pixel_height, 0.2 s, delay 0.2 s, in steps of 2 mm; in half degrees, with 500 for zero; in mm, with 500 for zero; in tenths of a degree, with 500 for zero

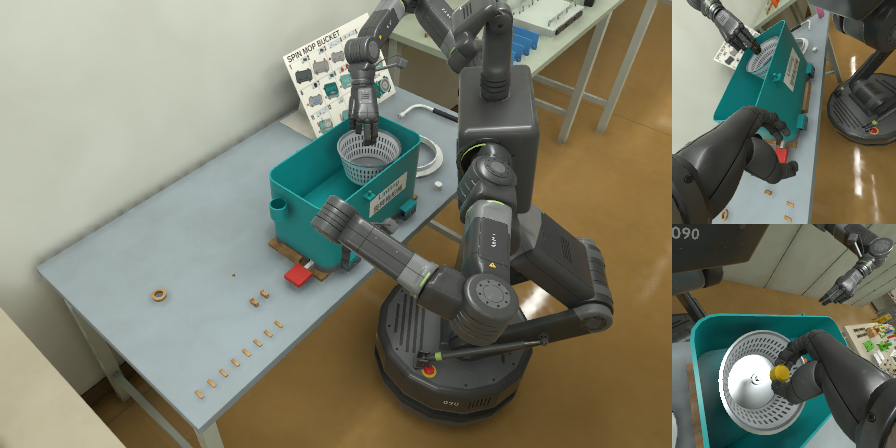R 87 905 1229, 0 100 1, 6 1 -100, 20, tips 15 26 125, 24 61 126, 6 62 125, -10 43 56, -22 42 51. L 26 923 839, 0 100 0, -10 0 -100, 40, tips 15 -19 125, 24 -74 125, 6 -74 125, -10 -40 66, -21 -39 59. Base. Camera 1848, 0 71 71, 100 0 0

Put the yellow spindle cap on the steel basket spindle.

R368147456499499500485t503523493i498487495m500491496r500500500l500500500 L346249463500500500499t500500500i500501500r500500500l500500500 B500500500
